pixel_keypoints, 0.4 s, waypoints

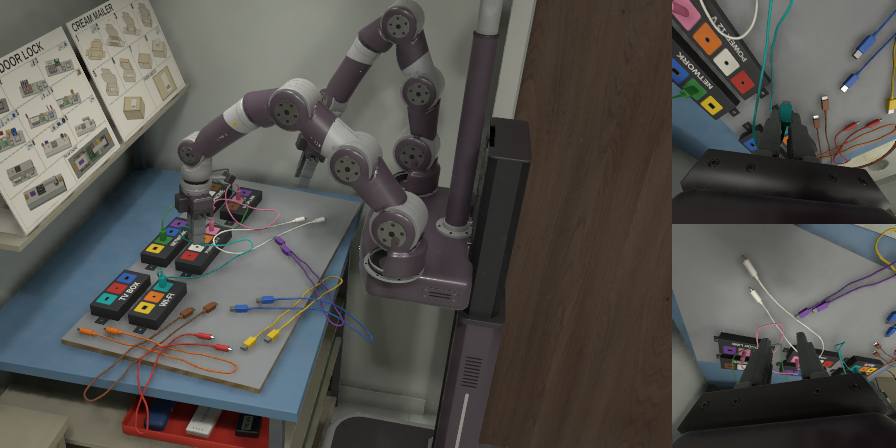R -90 -123 1947, -36 84 42, 21 51 -84, 36. L -326 29 1722, -9 86 50, 50 47 -73, 15. Base. Camera 1074, 6 -86 -51

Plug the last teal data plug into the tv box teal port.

R489348515479399522474411522 L328470475317541474318531473 B500500500
